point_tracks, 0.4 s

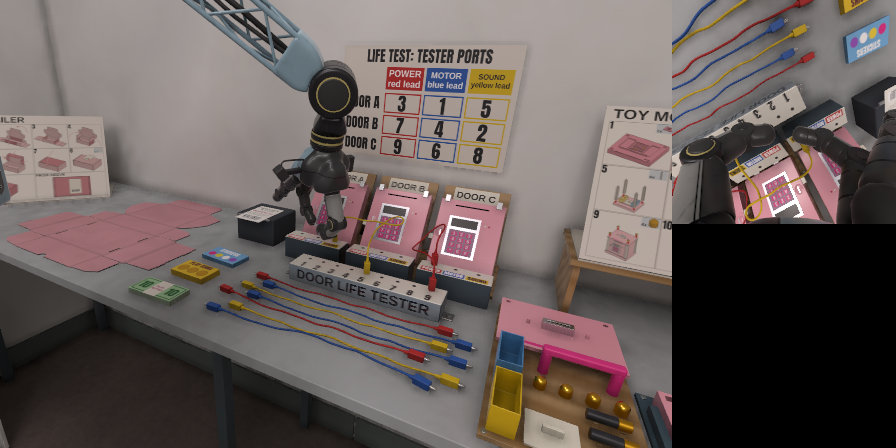R -41 7 778, -13 84 53, -53 -51 68, 21, tips 0 -23 157, 30 125 157, 0 21 160, -30 125 157. Base. Camera 402, 5 -94 -34
0: (321.7, 173.4, 0.715)
1: (320.1, 231.4, 0.765)
2: (310.4, 221.2, 0.792)
3: (0.000, -0.023, 0.157)
4: (0.030, 0.125, 0.157)
5: (0.000, 0.021, 0.160)
6: (-0.030, 0.125, 0.157)
base: (0.000, 0.000, 0.000)

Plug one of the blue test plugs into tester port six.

0: (304.2, 190.5, 0.698)
1: (291.4, 249.8, 0.736)
2: (287.3, 238.4, 0.768)
6: (-0.030, 0.124, 0.157)
